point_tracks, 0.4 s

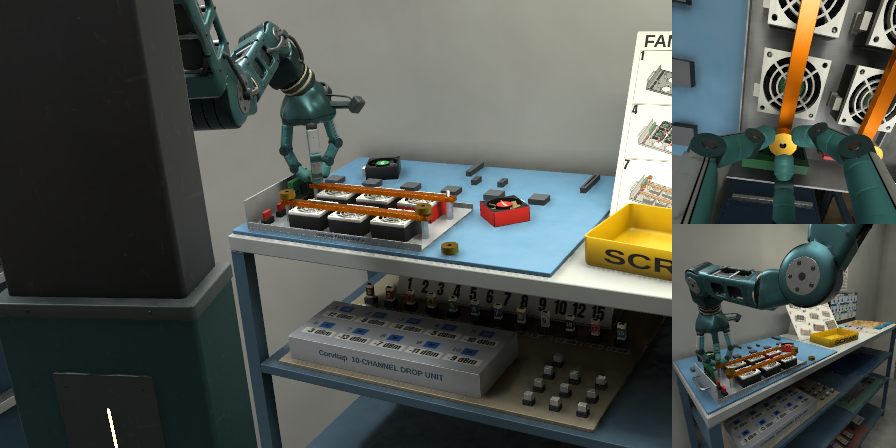R -37 -88 1666, 10 94 33, -78 28 -55, 18, tips 0 -18 152, 15 8 152, -15 9 152. Base. Camera 1444, -11 -93 -35
0: (305.8, 104.0, 1.626)
1: (322.5, 169.2, 1.677)
2: (305.0, 174.8, 1.656)
3: (0.000, -0.018, 0.152)
4: (0.015, 0.008, 0.152)
5: (-0.015, 0.009, 0.152)
base: (0.000, 0.000, 0.000)

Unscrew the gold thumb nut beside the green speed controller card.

0: (306.1, 104.1, 1.626)
1: (317.4, 169.8, 1.677)
2: (310.8, 173.9, 1.658)
3: (0.000, 0.006, 0.138)
4: (-0.011, -0.009, 0.133)
5: (0.011, -0.008, 0.134)
